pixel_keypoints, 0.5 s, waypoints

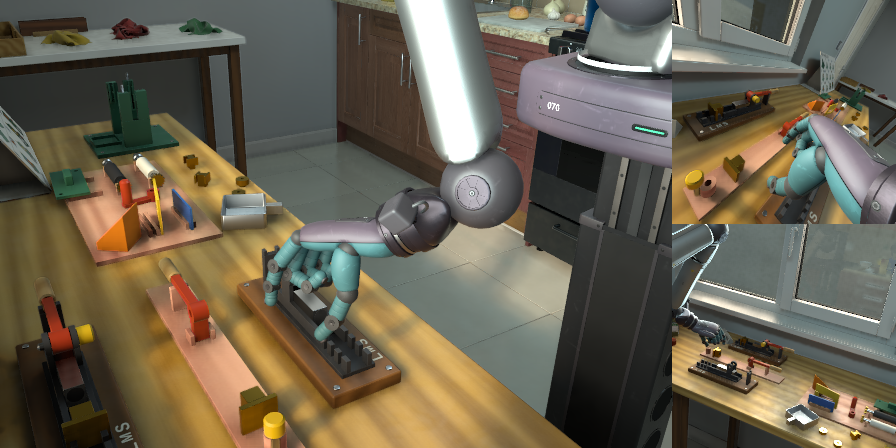R -42 94 691, -40 88 26, -79 -48 40, 37, tips 15 11 124, 15 82 126, 6 43 74, -10 40 66, -22 39 60. Camera 1331, 0 -90 -43

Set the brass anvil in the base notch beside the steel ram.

R510552511459716447432673479t500500500m500500500r500500500l500500500
